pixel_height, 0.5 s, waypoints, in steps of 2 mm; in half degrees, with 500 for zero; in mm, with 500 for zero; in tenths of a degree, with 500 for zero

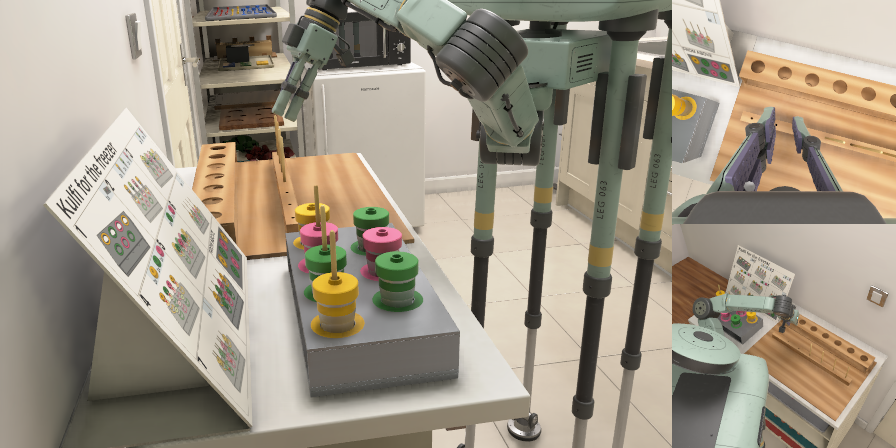R -103 218 1116, -45 87 -20, -39 1 92, 22. Base. Camera 1296, -2 37 93, 100 4 0

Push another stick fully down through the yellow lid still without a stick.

R278106527500508501500 B500500500
